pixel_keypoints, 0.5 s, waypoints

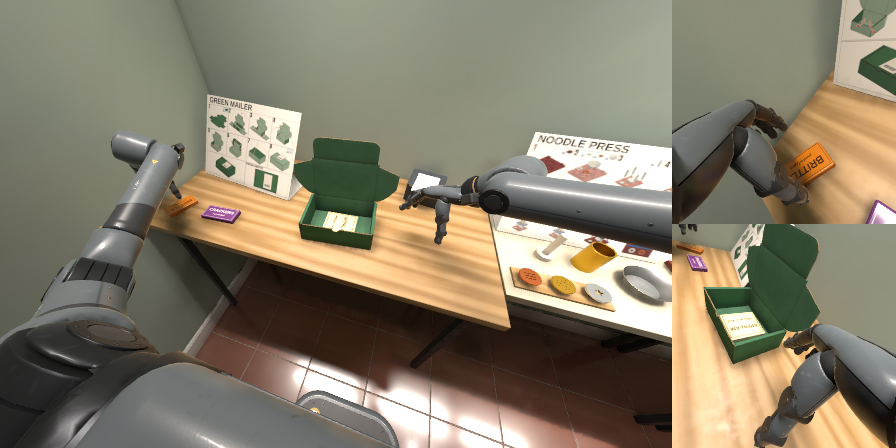R 219 -6 581, -24 73 63, -40 -67 63, 96, tips 17 -19 119, 30 111 122, 6 113 121, -19 113 118. L -550 -120 747, 3 65 76, 74 50 -45, 83, tips 17 3 124, 28 -96 125, 6 -96 124, -17 -96 121. Head 18 47. Camera 1353, 0 -68 -73

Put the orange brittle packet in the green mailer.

R608437500t500500500i500503498m500501500r500500501 L323424566352476557338454559t500500500i500500500r500500500
